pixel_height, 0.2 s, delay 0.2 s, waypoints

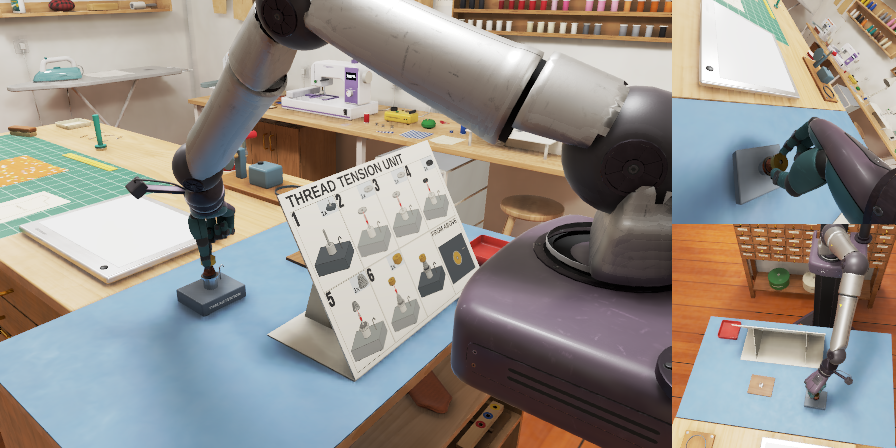R -240 453 915, 1 100 0, -14 0 99, 11, tips 16 27 124, 15 63 125, 7 44 67, -10 40 59, -21 39 53. Base. Camera 546, 0 39 92, 100 1 0

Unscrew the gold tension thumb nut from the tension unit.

R207258090499405500489t501516495i503482494m500500496r500501498l500501499 B500500500
